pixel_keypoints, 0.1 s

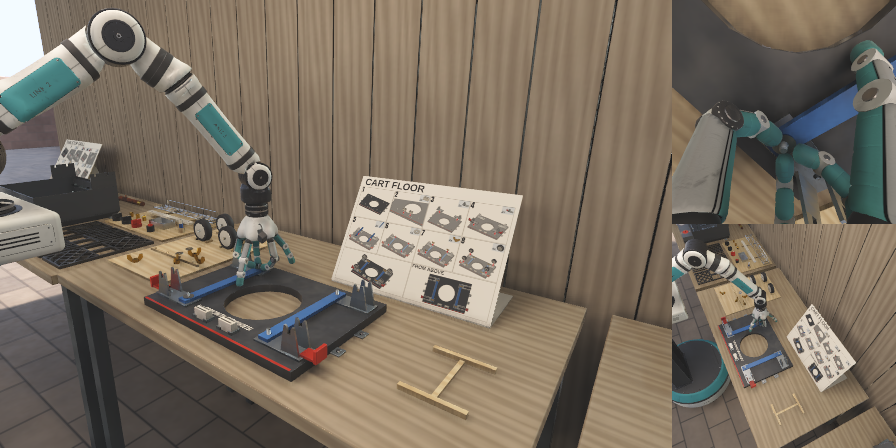R -206 118 1135, -1 96 28, -80 -18 58, 17, tips 0 -17 133, 94 -30 143, 10 14 133, -9 14 132, -94 -30 143. Base. Camera 464, 1 -96 -28

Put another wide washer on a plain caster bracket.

R421500500426566503420563496t500503498i501499500m499498499r501498499l500500500 B500500500
